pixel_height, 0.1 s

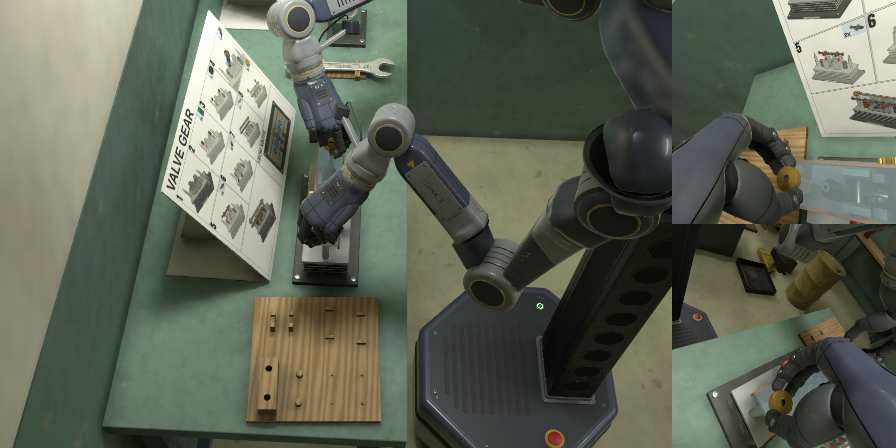R -10 1076 912, 0 100 0, 49 0 -87, 19, tips 16 30 124, 24 63 124, 6 65 124, -10 41 58, -22 40 53. L -23 1076 714, 1 100 1, 86 -1 51, 19, tips 15 -29 124, 23 -63 124, 6 -63 124, -10 -41 58, -22 -41 52. Base. Camera 1217, 0 83 56, 100 0 0

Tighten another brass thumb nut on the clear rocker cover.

R331141142500553501485t499514496i499497500m500492498r500501498l500501499 L323230141500553500485t501490498i500501500m500502500r499499498l500500499 B500500500
